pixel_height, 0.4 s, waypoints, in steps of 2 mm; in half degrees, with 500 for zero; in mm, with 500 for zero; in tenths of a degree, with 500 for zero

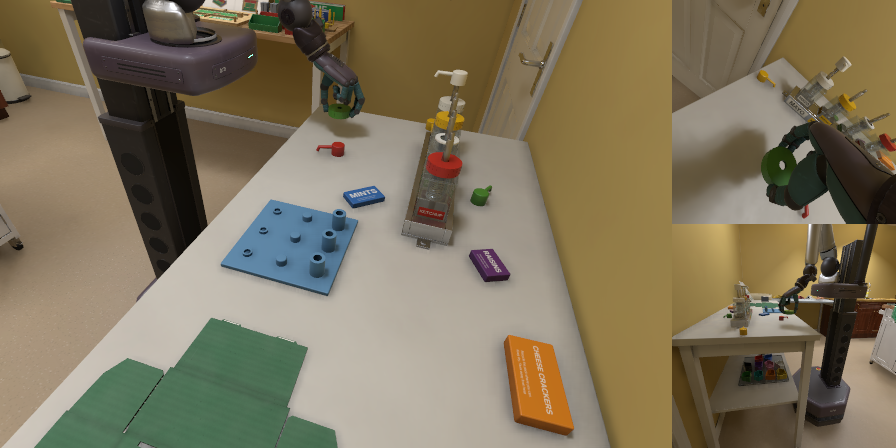R 34 355 902, 0 100 0, 98 0 -20, 52, tips 15 13 124, 24 80 125, 6 80 126, -10 41 61, -21 40 56. Base. Camera 1289, 4 63 78, 100 -7 0

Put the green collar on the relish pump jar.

R363057542500466500485t500504500i499498499m500497499r500500500l500500500 B500500500
